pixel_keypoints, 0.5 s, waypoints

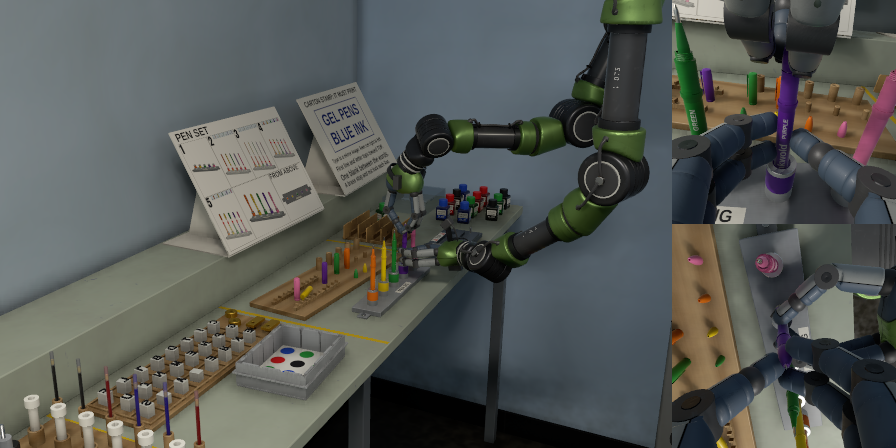R 158 8 1823, 1 95 30, 85 15 -50, 0, tips 0 -8 144, 12 10 147, -12 2 144. L 168 70 1845, -88 3 48, 45 -27 85, 7, tips 0 12 146, 12 -12 146, -12 -12 147. Base. Camera 1545, 0 -95 -30

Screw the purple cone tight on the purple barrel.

R566427508565501506565504501t500511494i500486494m500495497 L617541500570541498567544502t500496498i500504499m500503499 B500500500
